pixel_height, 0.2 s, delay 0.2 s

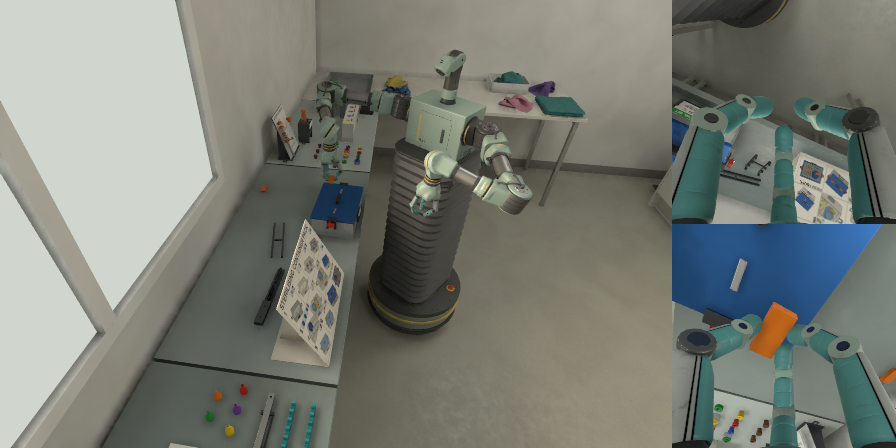R -17 979 1577, -1 100 0, -98 -1 21, 20, tips 0 -30 149, 10 6 147, -10 6 147. L 351 906 1219, -7 99 13, 73 14 -67, 24, tips 0 20 147, 18 -10 147, -18 -10 147. Base. Camera 1143, 1 63 78, 100 -2 0

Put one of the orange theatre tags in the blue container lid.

R335178165499497499485t500506498i499498500m502496498 L421210238500500500499t500500500i500500500m500501500 B500500500
